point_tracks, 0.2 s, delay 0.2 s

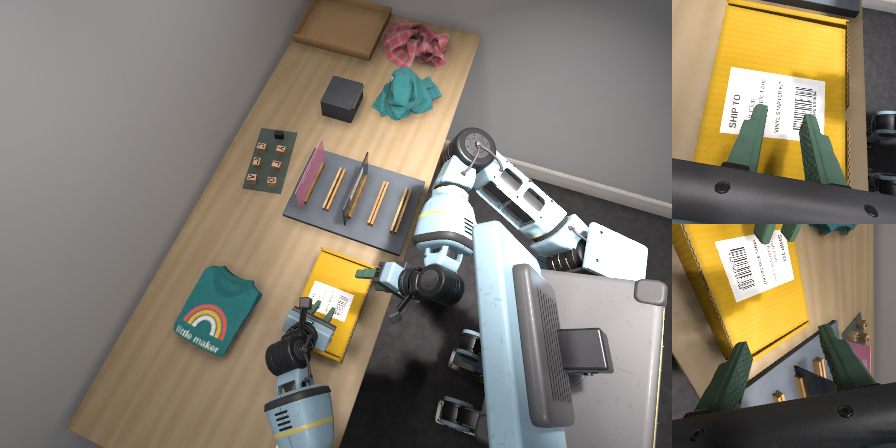R 83 136 956, -60 7 80, -71 -50 -49, 60. L -30 216 1008, 33 -26 91, 89 40 -21, 30. Base. Camera 1126, -5 -39 -92
0: (406.5, 281.9, 0.860)
1: (380.3, 286.5, 0.976)
2: (358.0, 272.2, 0.936)
10: (304.2, 332.5, 0.899)
11: (331.9, 312.6, 1.002)
12: (314.4, 303.9, 1.013)
base: (0.000, 0.000, 0.000)

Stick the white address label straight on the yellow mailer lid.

0: (408.1, 257.5, 0.861)
1: (381.8, 264.9, 0.976)
2: (359.5, 249.6, 0.937)
10: (285.8, 365.1, 0.827)
11: (317.8, 340.1, 0.931)
12: (299.1, 330.3, 0.941)
